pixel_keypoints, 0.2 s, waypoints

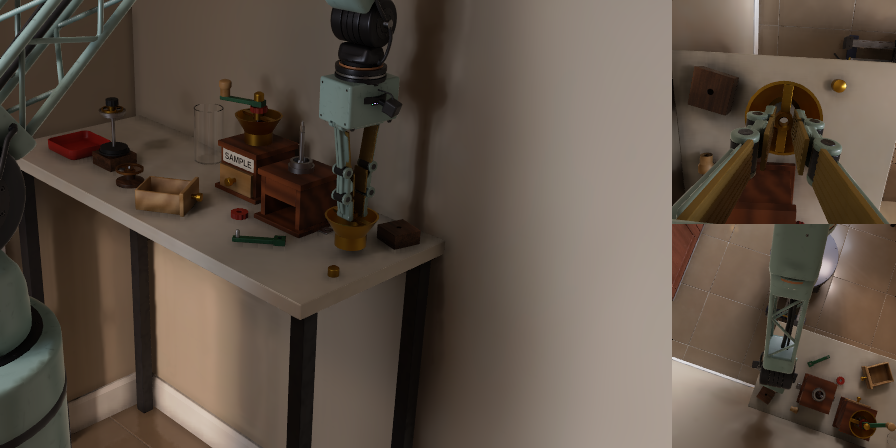R 31 -36 1748, -5 91 41, -75 24 -62, 22. Camera 778, 5 -91 -41

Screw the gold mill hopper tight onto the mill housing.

R507309501507398501501406501
